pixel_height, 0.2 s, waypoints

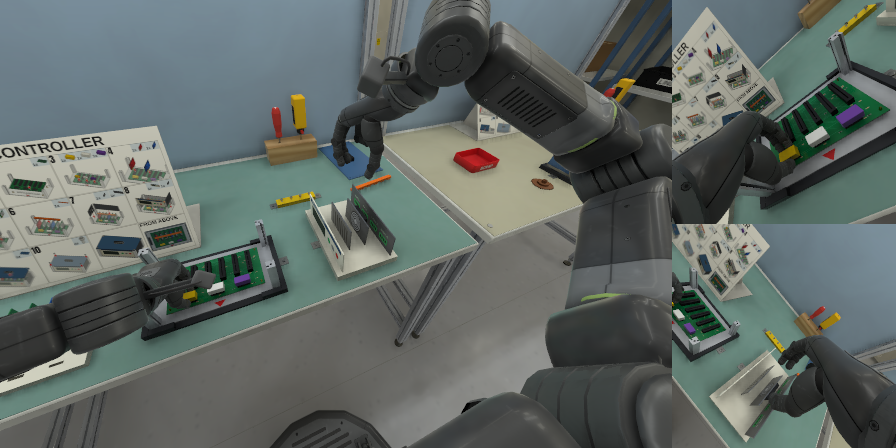R 42 232 389, 0 100 0, -68 0 74, 46, tips 15 16 124, 24 77 125, 6 78 125, -10 40 66, -21 40 60. L -299 461 250, -4 100 9, 39 10 -92, 15, tips 15 -32 124, 23 -61 125, 6 -62 126, -10 -43 56, -22 -42 51. Base. Camera 503, 2 70 71, 100 -2 0

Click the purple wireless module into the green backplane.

R355164271500499500501t500500500i500500500m500500500r500500499l500500500 L184295041499500500504t500502500i500497500m500497500r500500500l501501501 B500500500
